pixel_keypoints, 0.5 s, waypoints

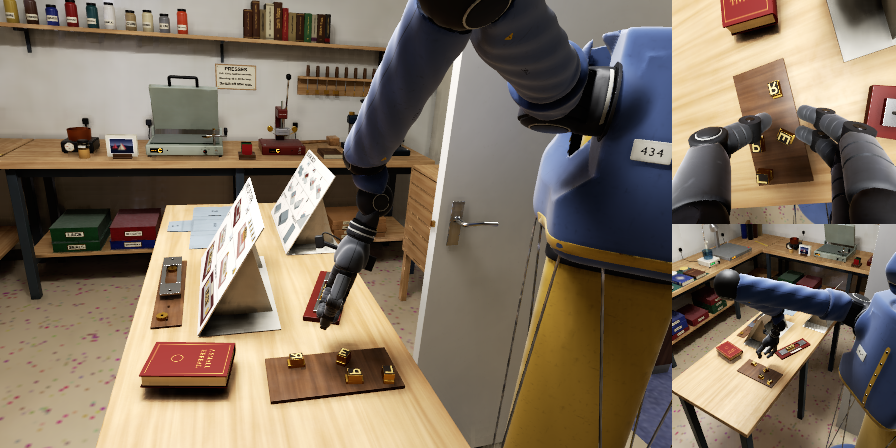R -17 193 957, -37 92 11, 6 -10 99, 32, tips 0 -28 176, 15 27 178, -15 27 178. Base. Camera 624, 6 -94 -35

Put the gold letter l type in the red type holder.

R546600409543689449534668439t500500500i500499500m500500500 B500500500
